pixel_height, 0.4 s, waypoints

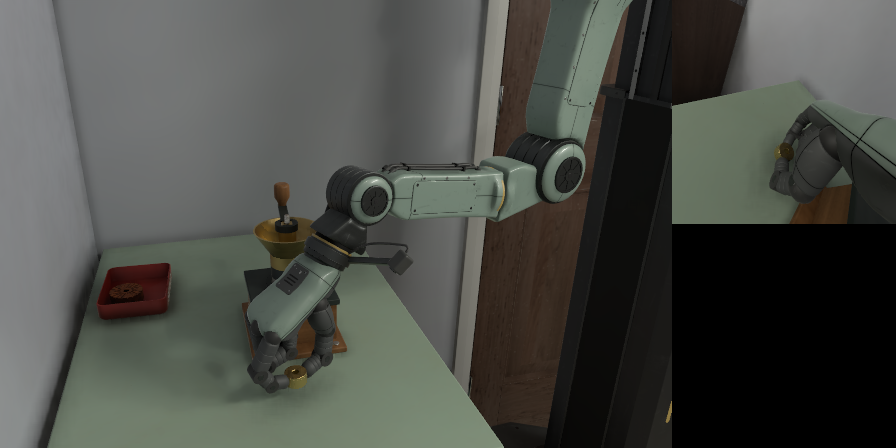R -58 483 623, 0 100 0, -80 0 -60, 10, tips 23 35 128, 24 75 131, 8 52 81, -13 49 72. Camera 504, 0 38 92, 100 0 0

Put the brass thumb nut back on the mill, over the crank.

R289311114500472500490t501510496i502488494m500501496r500501496
